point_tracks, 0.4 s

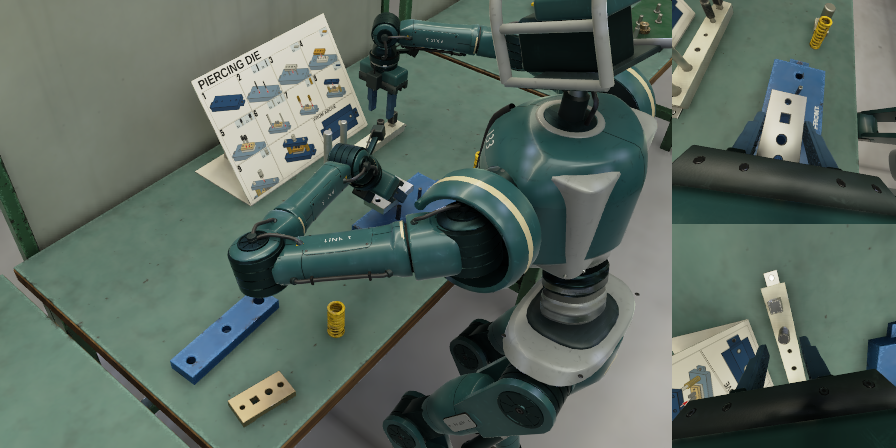R 110 -280 1652, -1 73 68, 75 45 -48, 43. L 112 -70 1415, 43 21 88, 76 45 -47, 52. Base. Camera 1834, 0 -73 -68
0: (382.9, 64.3, 1.571)
1: (370.1, 103.4, 1.667)
2: (390.4, 113.1, 1.637)
10: (366.3, 174.0, 1.310)
11: (402.4, 197.0, 1.398)
12: (375.1, 182.3, 1.432)
base: (0.000, 0.000, 0.000)

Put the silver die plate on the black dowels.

0: (383.0, 64.2, 1.571)
1: (370.2, 103.3, 1.668)
2: (390.5, 113.0, 1.637)
10: (387.3, 169.5, 1.327)
11: (420.3, 191.0, 1.417)
12: (396.2, 178.4, 1.447)
